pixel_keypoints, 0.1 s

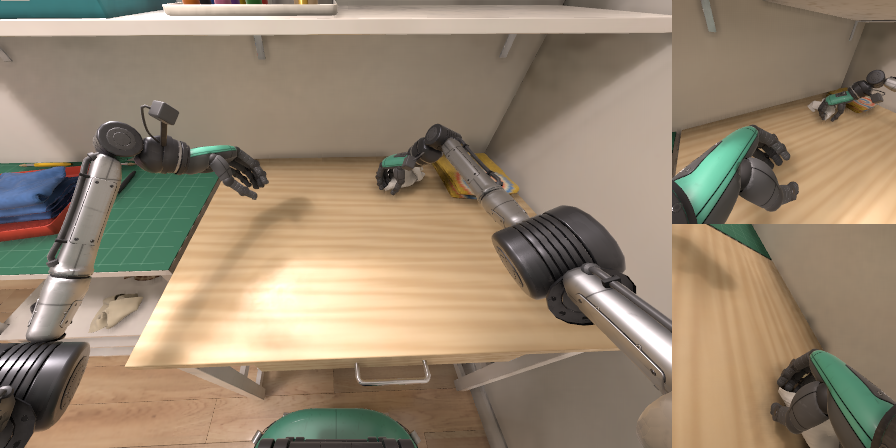R 163 -113 705, 0 67 74, -70 -53 48, 25, tips 15 27 124, 21 67 126, 4 67 125, -13 67 121, -27 69 109. L -174 -82 491, 63 62 47, -21 72 -66, 32, tips 15 -23 125, 21 -70 126, 4 -70 125, -13 -71 122, -27 -73 110. Base. Head 0 36. Camera 457, 0 -68 -73

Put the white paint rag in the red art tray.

R559394503t500500500i500500500m500500499r500501500l500501500 L371379500414455495426432504t500500500i500500500m500499500r500499500l500499500 B500500500
